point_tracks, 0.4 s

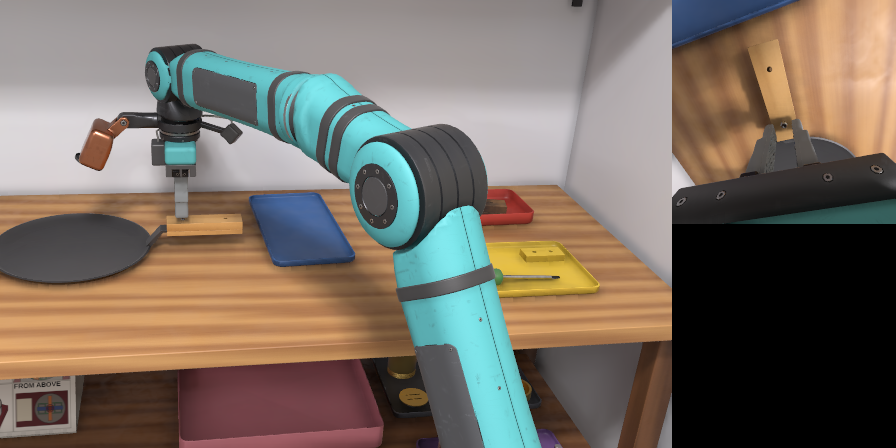R -255 -29 1380, -6 91 41, 18 42 -89, 22. Camera 636, 6 -91 -42
0: (179.0, 136.0, 1.330)
1: (180.4, 200.3, 1.398)
2: (180.8, 210.4, 1.361)

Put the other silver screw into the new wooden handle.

0: (229.6, 122.3, 1.353)
1: (229.0, 186.2, 1.422)
2: (230.0, 195.8, 1.384)
